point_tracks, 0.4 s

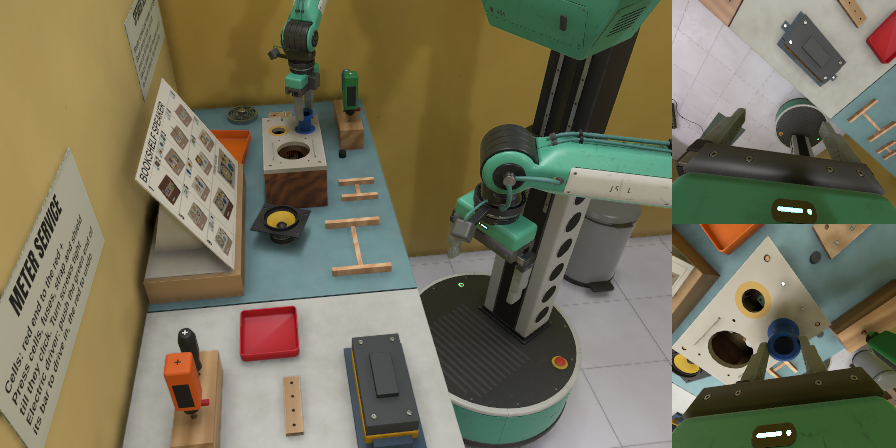R -86 -307 1551, 1 76 65, 40 -60 69, 46. L 227 73 877, 1 76 65, -60 -52 61, 110. Base. Camera 963, -1 -76 -65
0: (300.9, 69.0, 1.473)
1: (297.8, 115.9, 1.528)
2: (308.5, 104.7, 1.574)
10: (495.5, 210.3, 0.799)
11: (451.6, 247.7, 0.917)
12: (515.8, 295.6, 0.838)
base: (0.000, 0.000, 0.000)

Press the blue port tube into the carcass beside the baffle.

0: (301.8, 82.5, 1.497)
1: (299.4, 127.4, 1.555)
2: (308.4, 117.7, 1.595)
10: (495.5, 210.4, 0.799)
11: (451.5, 247.7, 0.917)
12: (515.7, 295.6, 0.838)
